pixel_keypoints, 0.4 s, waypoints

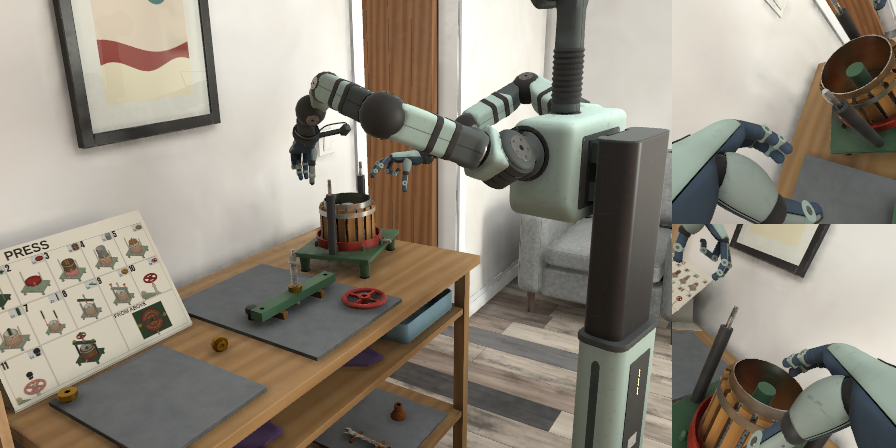R 150 -121 1716, -45 89 -5, -88 -44 18, 81, tips 13 -11 103, 20 89 104, 6 89 105, -8 34 56. L -71 -116 1522, 6 96 29, 37 25 -89, 52, tips 12 -7 105, 20 -71 105, 6 -72 105, -8 -34 55. Base. Camera 643, -5 -95 -30

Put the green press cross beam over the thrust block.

R570379499568446499536424499t500500501i500500500m500500500r500500501 L466358498476434497465426501t500500500i500499500m500500500r500500500 B479592568
